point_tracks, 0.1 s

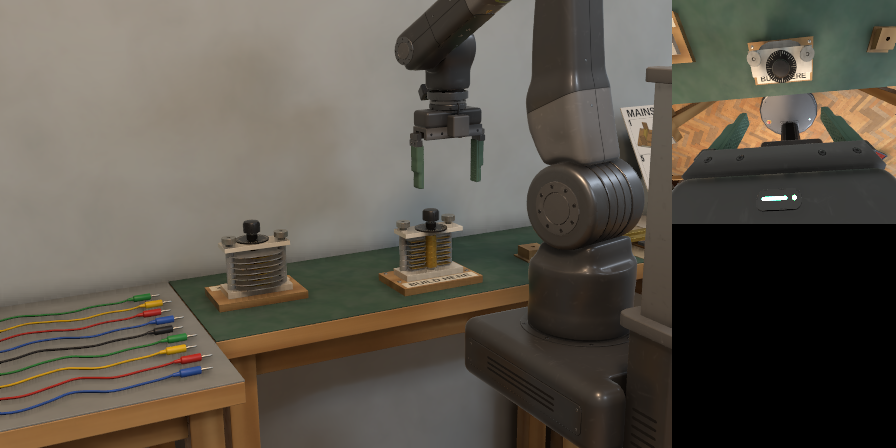R 196 -81 1450, 3 97 24, 91 -13 38, 105. Base. Camera 494, -3 -97 -25
0: (446.8, 108.3, 1.421)
1: (415.5, 180.7, 1.426)
2: (476.8, 173.3, 1.474)
base: (0.000, 0.000, 0.000)

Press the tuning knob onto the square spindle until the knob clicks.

done
